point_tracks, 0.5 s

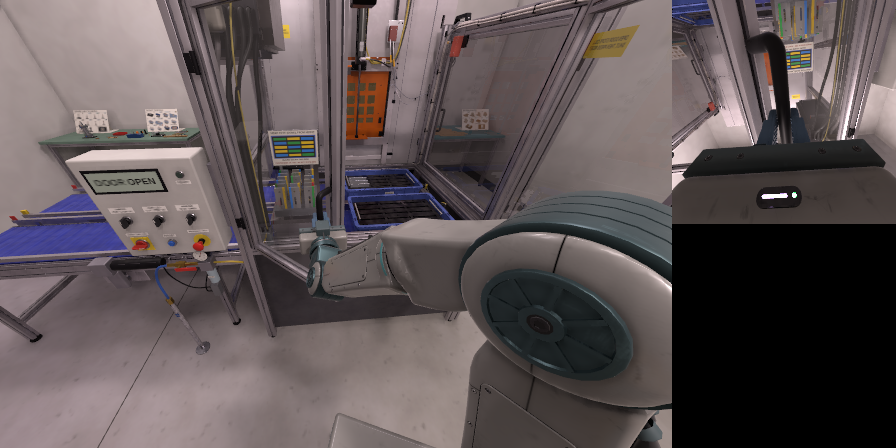R -44 -18 621, -13 -58 80, -99 7 -11, 17. Base. Head 16 35. Camera 1615, 0 -81 -58
0: (322.9, 245.2, 0.525)
1: (325.8, 216.1, 0.623)
2: (312.3, 217.0, 0.619)
base: (0.000, 0.000, 0.000)
head: (0.280, 0.619)

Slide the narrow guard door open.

0: (277.5, 270.2, 0.462)
1: (278.7, 234.4, 0.558)
2: (270.5, 235.7, 0.554)
base: (0.000, 0.000, 0.002)
head: (0.279, 0.619)
